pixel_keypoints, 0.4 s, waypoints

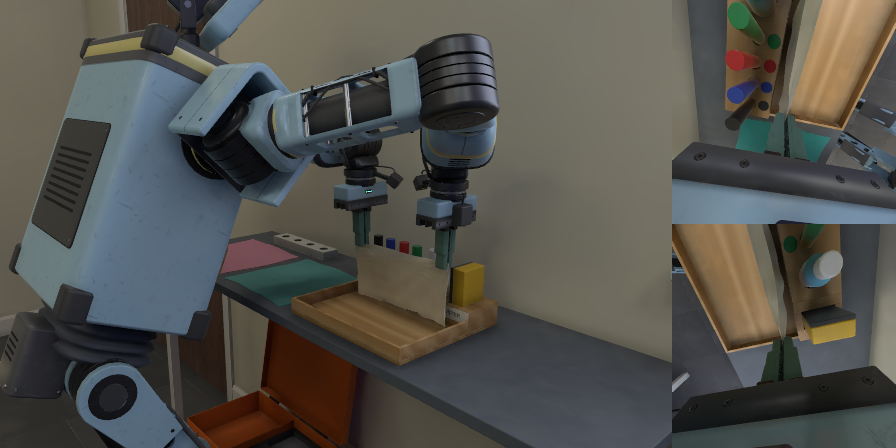R 197 69 1055, -1 97 25, 77 -15 62, 3. L 55 34 1224, 3 98 21, -77 16 -61, 3. Base. Camera 452, 0 -97 -23

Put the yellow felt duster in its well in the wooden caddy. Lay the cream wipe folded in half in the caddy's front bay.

R575530461566629460577624464 L489497467487585466498580470 B500500500
